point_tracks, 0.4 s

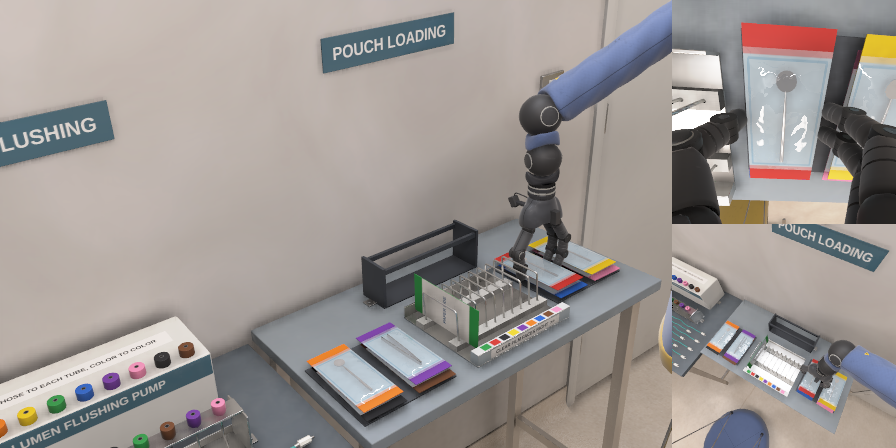R 472 95 1615, 8 90 44, 82 -31 48, 84, tips 0 -54 177, 15 53 178, -15 53 178. Base. Camera 859, -6 -90 -44
0: (539.0, 217.2, 1.562)
1: (521.2, 271.0, 1.590)
2: (551.5, 256.0, 1.640)
3: (0.000, -0.054, 0.177)
4: (0.015, 0.053, 0.178)
5: (-0.015, 0.053, 0.178)
base: (0.000, 0.000, 0.000)

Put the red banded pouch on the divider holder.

0: (540.5, 192.6, 1.536)
1: (524.6, 246.6, 1.567)
2: (550.9, 234.3, 1.609)
3: (0.000, -0.051, 0.177)
4: (0.015, 0.050, 0.178)
5: (-0.015, 0.050, 0.178)
